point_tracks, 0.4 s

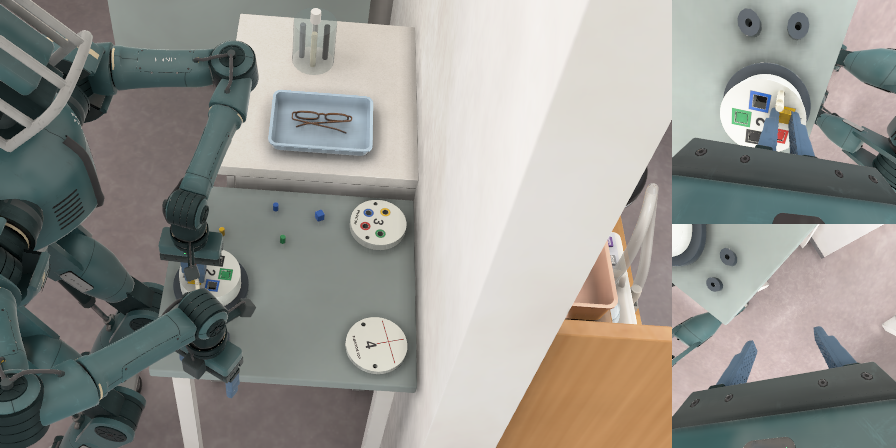R -214 260 1509, -6 59 80, 85 46 -28, 80. L -274 99 1724, -6 59 80, -99 -11 1, 15. Base. Camera 2347, 7 -59 -80
0: (205.1, 341.3, 1.413)
1: (185.7, 360.9, 1.523)
2: (233.3, 390.6, 1.495)
10: (189.5, 237.9, 1.628)
11: (185.0, 272.8, 1.724)
12: (202.9, 274.7, 1.724)
base: (0.000, 0.000, 0.000)

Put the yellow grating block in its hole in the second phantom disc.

0: (205.1, 341.6, 1.413)
1: (185.8, 361.0, 1.523)
2: (233.4, 390.8, 1.495)
10: (189.4, 238.2, 1.629)
11: (181.2, 272.6, 1.725)
12: (206.8, 275.4, 1.725)
